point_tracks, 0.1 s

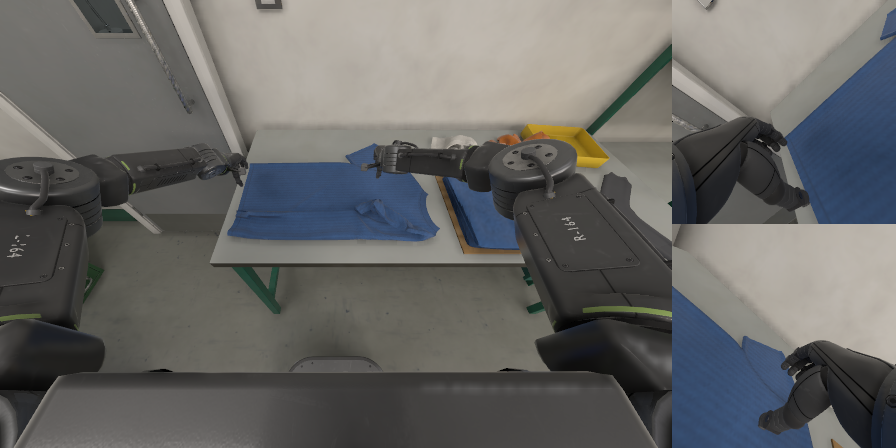R 143 -198 771, 0 33 94, 0 -94 33, 60, tips 13 3 105, 18 76 105, 3 76 105, -11 76 102, -23 77 91. L -317 -167 761, 0 43 90, 0 90 -43, 61, tips 12 -3 105, 18 -75 105, 3 -76 105, -11 -76 102, -23 -77 91. Base. Head 0 54. Camera 759, 0 -58 -82
0: (383.5, 142.0, 0.658)
1: (377.2, 175.6, 0.758)
2: (375.7, 155.7, 0.784)
3: (0.013, 0.003, 0.105)
4: (0.018, 0.076, 0.105)
5: (0.003, 0.076, 0.105)
6: (-0.011, 0.076, 0.102)
7: (-0.023, 0.077, 0.091)
10: (226.3, 148.0, 0.653)
11: (239.6, 183.6, 0.744)
12: (243.9, 164.4, 0.779)
13: (0.012, -0.003, 0.105)
14: (0.018, -0.075, 0.105)
15: (0.003, -0.076, 0.105)
16: (-0.011, -0.076, 0.102)
17: (-0.023, -0.077, 0.091)
base: (0.000, 0.000, 0.000)
head: (-0.002, 0.951)

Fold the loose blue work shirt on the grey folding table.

0: (383.6, 142.1, 0.657)
1: (377.3, 175.7, 0.757)
2: (375.8, 155.7, 0.783)
10: (226.2, 148.0, 0.652)
11: (239.5, 183.7, 0.743)
12: (243.8, 164.5, 0.777)
13: (0.013, -0.002, 0.104)
14: (0.018, -0.076, 0.106)
base: (0.011, 0.000, 0.000)
